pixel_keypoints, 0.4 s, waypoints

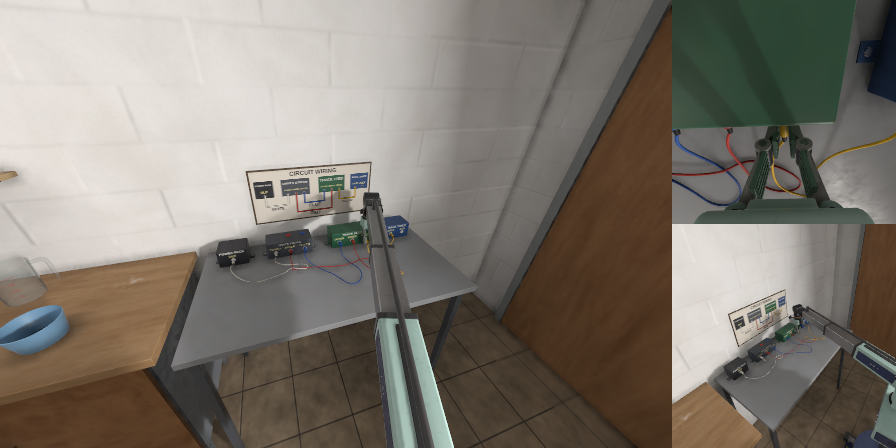R 161 82 1161, -1 86 51, 96 -14 25, 10. Base. Camera 1519, 0 -87 -49

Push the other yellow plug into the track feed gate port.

R531491509528521510531520507 B500500500
